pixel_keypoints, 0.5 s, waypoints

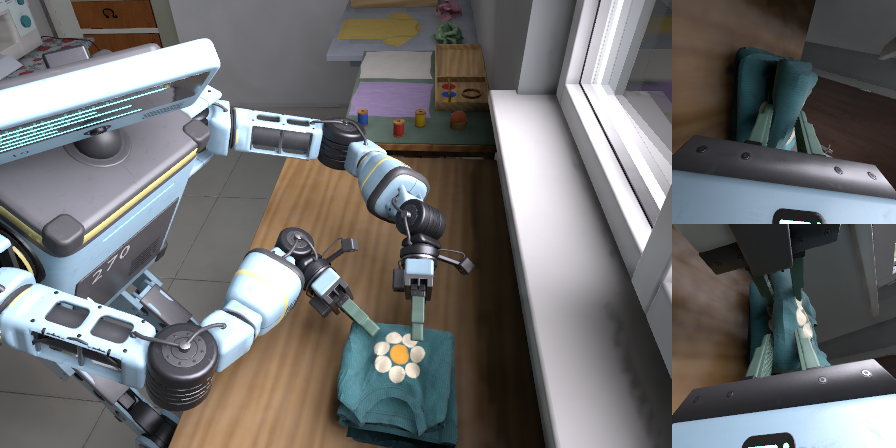R 63 185 906, 70 64 -32, -12 -34 -93, 30. L 138 190 883, -8 94 -34, -14 -35 -93, 30. Base. Camera 798, -6 -78 -63

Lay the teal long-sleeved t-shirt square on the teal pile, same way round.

R485550515532620524531615523 L584528511583625522583629522 B500500500
